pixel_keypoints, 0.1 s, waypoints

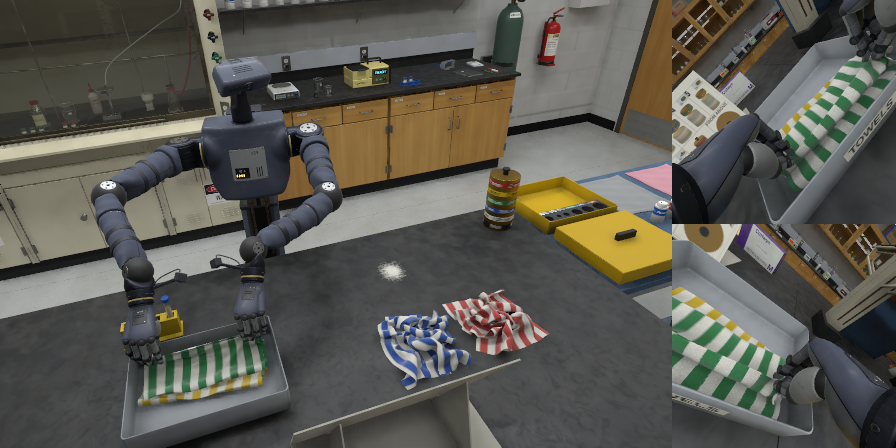R -446 335 1079, 8 91 40, 20 38 -90, 0, tips 16 39 125, 23 51 126, 4 49 125, -13 47 121, -28 48 109. L -229 291 1134, 5 92 39, 5 -39 92, 0, tips 16 -40 125, 22 -53 126, 5 -51 126, -13 -47 122, -28 -49 109. Base. Camera 899, -5 -85 -52

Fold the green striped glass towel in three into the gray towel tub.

R309636504322690505321699506t501522491i497487494m501495497r500500500l500501500 L405602506t502477490i498515493m500507496 B500500500
